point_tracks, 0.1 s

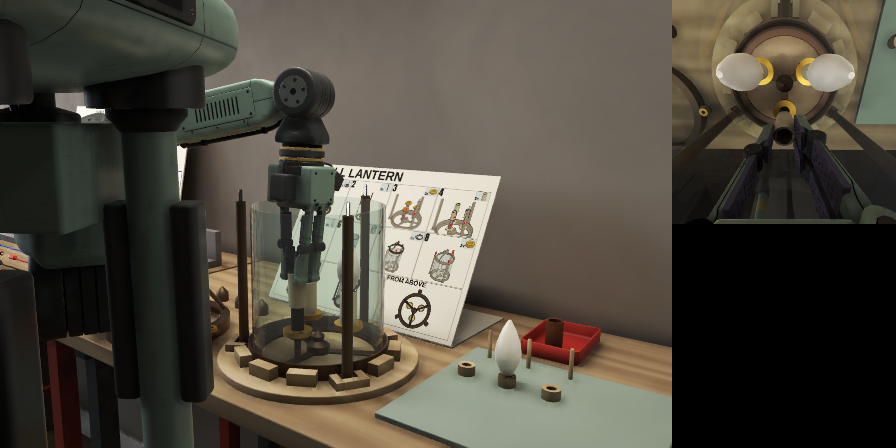R -55 64 872, -5 99 12, 78 11 -62, 24. Base. Camera 367, 0 -98 -18
0: (299.7, 183.8, 0.857)
1: (285.0, 265.2, 0.885)
2: (307.7, 270.1, 0.858)
base: (0.000, 0.000, 0.000)

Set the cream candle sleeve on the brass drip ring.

0: (299.7, 195.8, 0.860)
1: (286.1, 276.8, 0.887)
2: (306.8, 281.6, 0.862)
